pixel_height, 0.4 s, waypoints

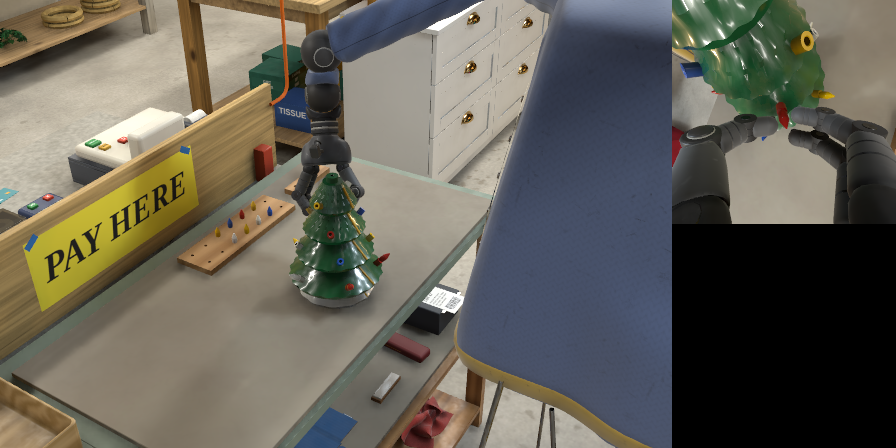R -44 940 1489, 3 87 -49, -94 19 28, 13, tips 0 -19 159, 15 17 160, -15 17 159. Base. Camera 1070, -2 54 84, 100 3 0

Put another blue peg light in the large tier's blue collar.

R325205146501500500501t500500499i500500499m500501500 B500500500
